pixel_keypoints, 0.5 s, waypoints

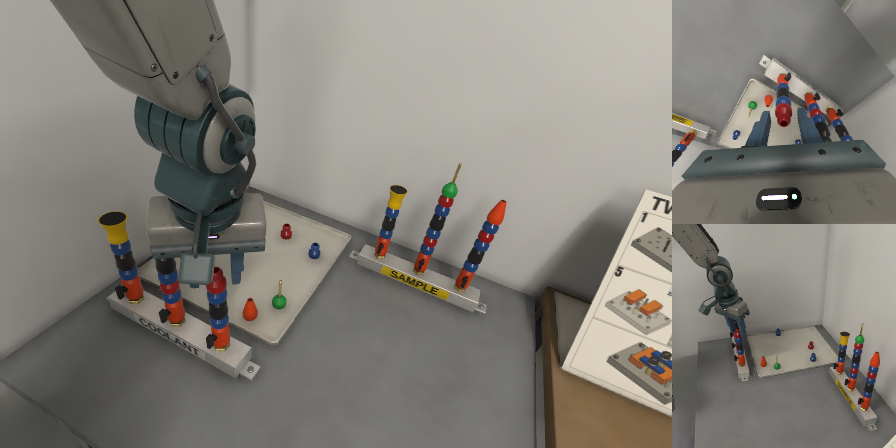R -151 63 445, -19 65 74, -95 5 -29, 38. Base. Camera 1335, 14 -79 -60

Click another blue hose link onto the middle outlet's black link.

R366421580395518567349526562 B500500500
